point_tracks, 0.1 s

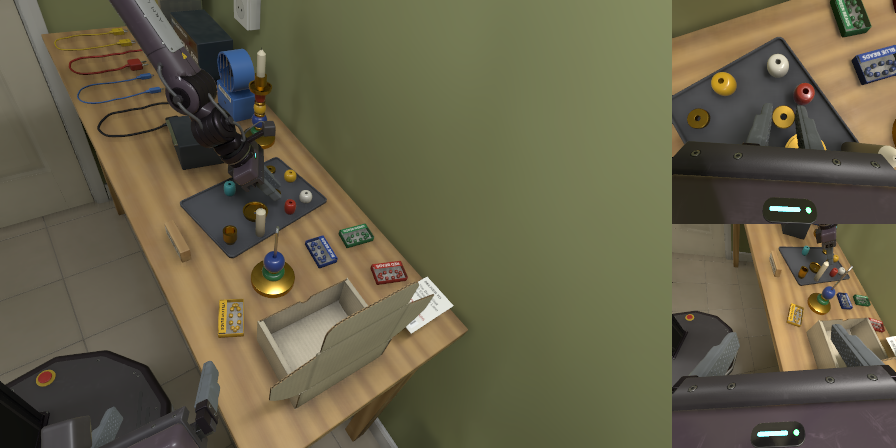R -200 198 458, -18 -26 95, 90 -42 6, 110. L -142 -80 932, 47 52 71, 13 76 -64, 27. Base. Camera 713, 17 -65 -74
0: (128.5, 489.8, 0.345)
1: (106.9, 422.2, 0.454)
2: (212.9, 371.2, 0.462)
10: (241.1, 155.7, 0.847)
11: (274.1, 196.0, 0.917)
12: (273.5, 181.8, 0.947)
base: (0.000, 0.000, 0.000)

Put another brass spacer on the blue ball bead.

0: (128.0, 489.7, 0.344)
1: (106.6, 422.2, 0.454)
2: (212.6, 371.2, 0.462)
10: (238.5, 149.0, 0.803)
11: (273.1, 191.5, 0.874)
12: (272.9, 178.4, 0.901)
